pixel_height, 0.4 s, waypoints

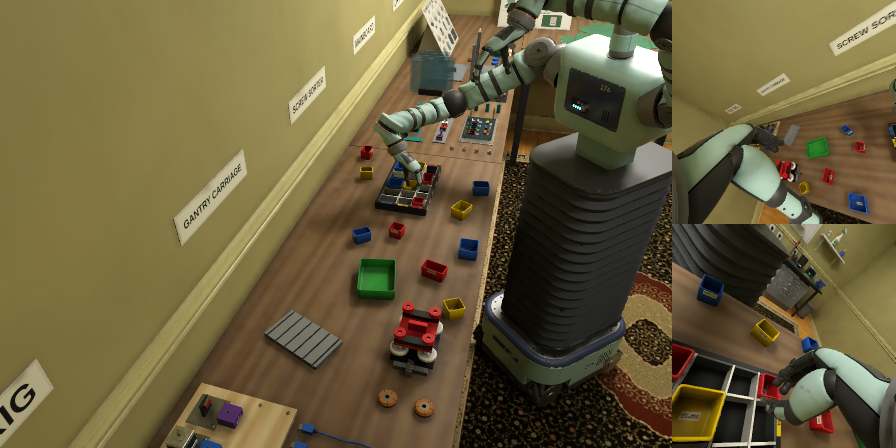R 203 899 1419, 1 100 3, 66 2 -75, 16, tips 13 25 104, 20 53 105, 6 53 105. L 355 471 1223, 1 100 0, 89 0 45, 81, tips 13 10 103, 18 -89 104, 3 -90 105. Base. Camera 985, -3 59 81, 100 4 0

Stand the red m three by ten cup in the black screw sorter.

R403198085498565502501t500500500i499499500m500500500 L491074514500500500500 B500500500
